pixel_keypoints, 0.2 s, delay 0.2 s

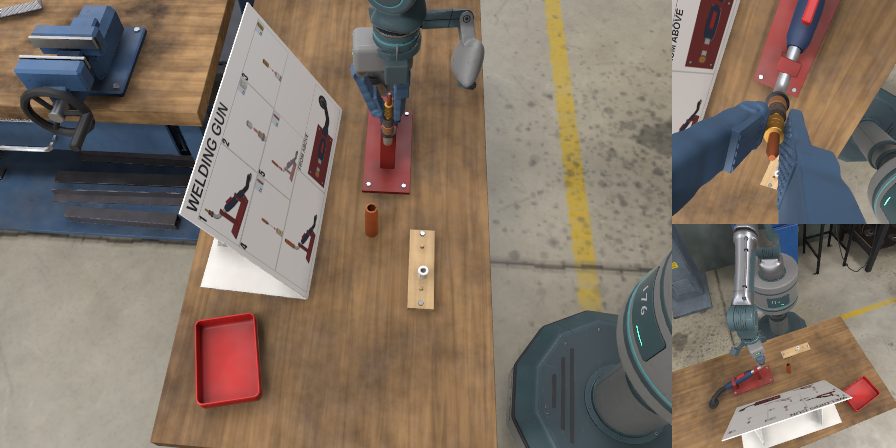R 91 -184 919, 6 50 86, 100 -2 -6, 14. Base. Camera 928, -6 -49 -87

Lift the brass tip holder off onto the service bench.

R558239497547325497566323498 B500500500
